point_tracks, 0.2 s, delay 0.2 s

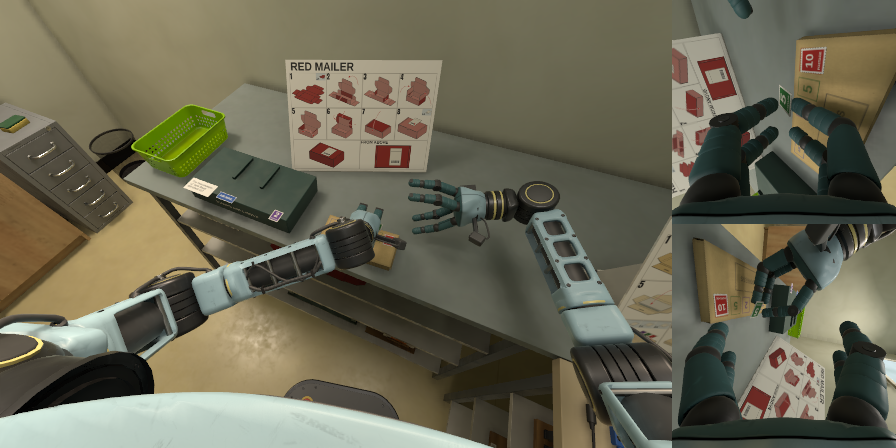R 180 -34 597, -95 3 32, -29 -53 -80, 112, tips 18 -66 131, 19 66 131, -19 66 131, -19 -66 131. L 78 1 648, 25 -14 96, -25 95 20, 11, tips 19 14 131, 19 -14 131, -19 -14 131, -19 14 131. Base. Head 10 54. Camera 1395, 0 -58 -81
0: (475.7, 205.2, 0.558)
1: (416.9, 223.4, 0.650)
2: (414.2, 189.0, 0.544)
3: (0.018, -0.066, 0.131)
4: (0.019, 0.066, 0.131)
5: (-0.019, 0.066, 0.131)
6: (-0.019, -0.066, 0.131)
10: (359.1, 232.1, 0.533)
11: (365.4, 229.6, 0.651)
12: (368.9, 217.4, 0.645)
13: (0.019, 0.014, 0.131)
14: (0.019, -0.014, 0.131)
15: (-0.019, -0.014, 0.131)
16: (-0.019, 0.014, 0.131)
base: (0.000, 0.000, 0.000)
head: (0.181, 0.949)

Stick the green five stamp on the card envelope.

0: (475.5, 205.1, 0.558)
1: (416.7, 223.3, 0.649)
2: (413.9, 189.0, 0.544)
10: (361.5, 233.8, 0.538)
11: (367.2, 231.5, 0.657)
12: (370.7, 219.3, 0.651)
15: (-0.019, -0.013, 0.131)
16: (-0.019, 0.013, 0.131)
